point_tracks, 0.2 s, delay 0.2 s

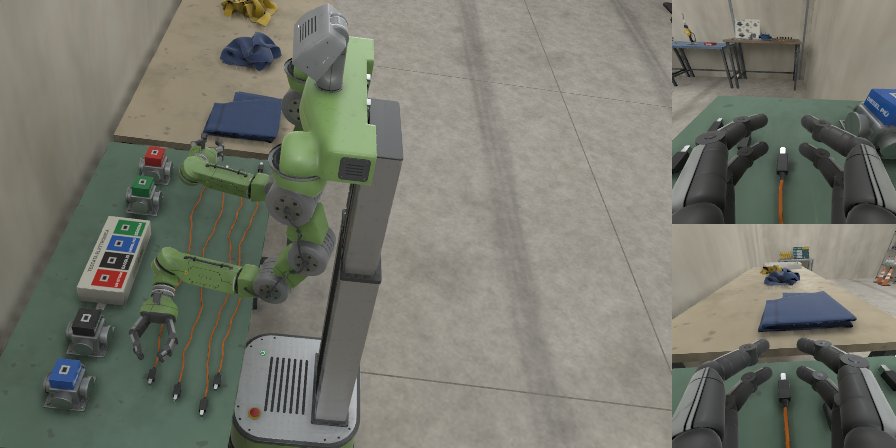R -444 -271 2308, 5 -41 91, 99 15 1, 30, tips 18 -23 146, 18 22 146, -18 22 146, -18 -22 146. L -470 328 1656, -6 87 -49, -99 -11 -7, 36, tips 18 26 147, 18 -26 147, -18 -26 147, -18 26 147. Base. Camera 1502, 12 -73 -68
0: (201.4, 157.1, 2.199)
1: (202.4, 145.2, 2.307)
2: (216.3, 147.3, 2.308)
3: (0.018, -0.023, 0.146)
4: (0.018, 0.022, 0.146)
5: (-0.018, 0.022, 0.146)
6: (-0.018, -0.022, 0.146)
10: (159.0, 308.2, 1.714)
11: (138.7, 351.4, 1.654)
12: (161.1, 353.5, 1.658)
13: (0.018, 0.026, 0.147)
14: (0.018, -0.026, 0.147)
15: (-0.018, -0.026, 0.147)
16: (-0.018, 0.026, 0.147)
base: (0.000, 0.000, 0.000)

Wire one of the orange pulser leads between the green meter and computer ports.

0: (200.5, 166.9, 2.224)
1: (201.9, 154.4, 2.332)
2: (215.5, 156.6, 2.333)
3: (0.018, -0.023, 0.147)
4: (0.018, 0.023, 0.147)
5: (-0.018, 0.023, 0.147)
6: (-0.018, -0.023, 0.147)
10: (160.6, 318.7, 1.739)
11: (140.3, 361.5, 1.679)
12: (162.5, 363.6, 1.682)
